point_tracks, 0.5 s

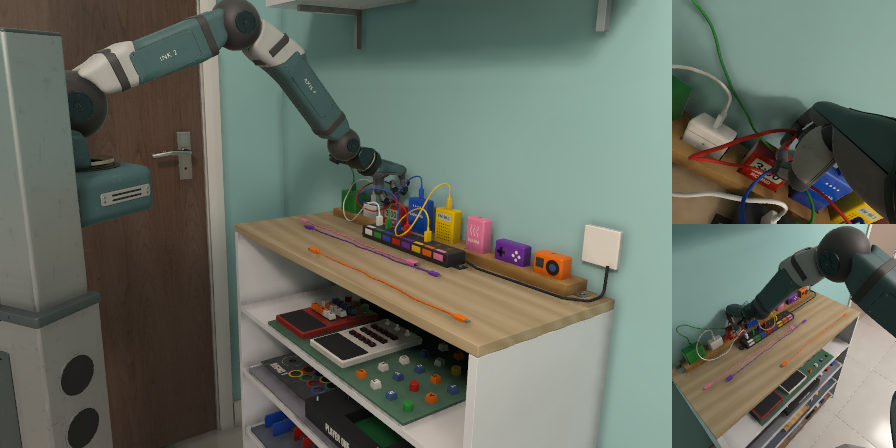R 152 -59 1467, 22 85 48, 84 -42 35, 1, tips 16 35 107, 18 58 110, 7 45 62. Base. Camera 376, 1 -97 -24
0: (386.1, 157.2, 1.410)
1: (391.4, 201.6, 1.463)
2: (398.1, 198.3, 1.471)
3: (0.016, 0.035, 0.107)
4: (0.018, 0.058, 0.110)
5: (0.007, 0.045, 0.062)
base: (0.000, 0.000, 0.000)

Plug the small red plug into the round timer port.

0: (389.0, 155.9, 1.414)
1: (389.9, 202.0, 1.460)
2: (396.4, 199.7, 1.468)
3: (0.022, 0.063, 0.087)
4: (0.025, 0.031, 0.087)
5: (0.007, 0.045, 0.063)
